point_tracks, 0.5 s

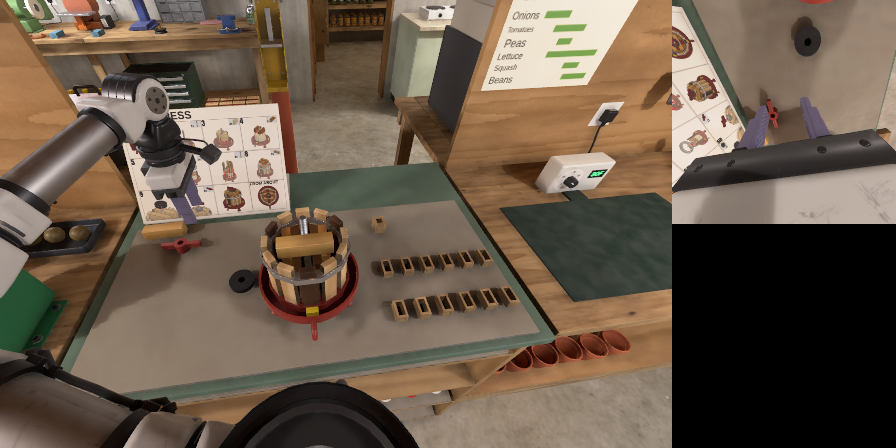R -295 -31 580, 1 70 71, 15 71 -69, 45. Base. Camera 1469, 0 -70 -72
0: (166.3, 157.3, 0.494)
1: (194.7, 197.7, 0.602)
2: (188.2, 218.8, 0.557)
base: (0.000, 0.000, 0.000)

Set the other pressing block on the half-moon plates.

0: (127.3, 161.0, 0.565)
1: (158.7, 196.4, 0.674)
2: (150.4, 215.1, 0.629)
